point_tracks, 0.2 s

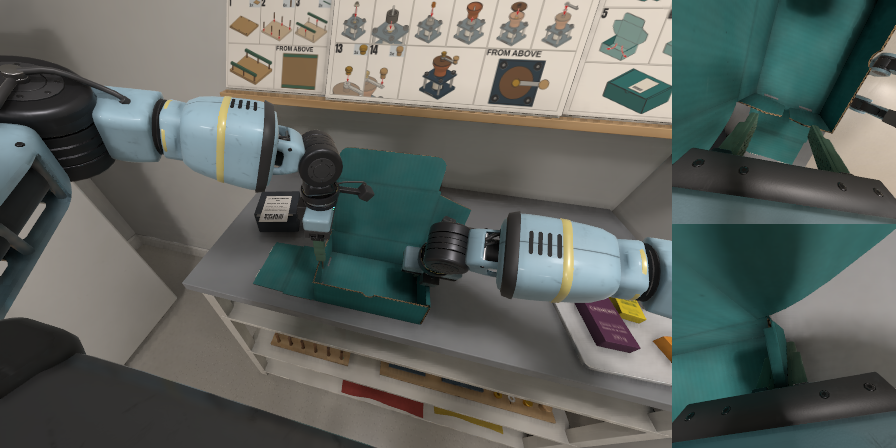R 209 121 590, 10 39 92, 97 16 -18, 10. L -27 39 534, 1 69 72, -13 71 -69, 70. Base. Head 14 44. Camera 516, 0 -72 -69
0: (432.7, 260.0, 0.480)
1: (413.3, 270.5, 0.592)
2: (425.7, 272.9, 0.587)
10: (320.0, 199.5, 0.448)
11: (319.2, 256.7, 0.503)
12: (326.0, 225.9, 0.565)
base: (0.000, 0.000, 0.000)
head: (0.242, 0.761)

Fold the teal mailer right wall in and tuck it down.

0: (439.3, 259.0, 0.488)
1: (419.0, 268.6, 0.601)
2: (430.5, 270.6, 0.596)
10: (329.5, 196.4, 0.448)
11: (327.7, 255.3, 0.501)
12: (332.9, 222.3, 0.568)
head: (0.239, 0.761)
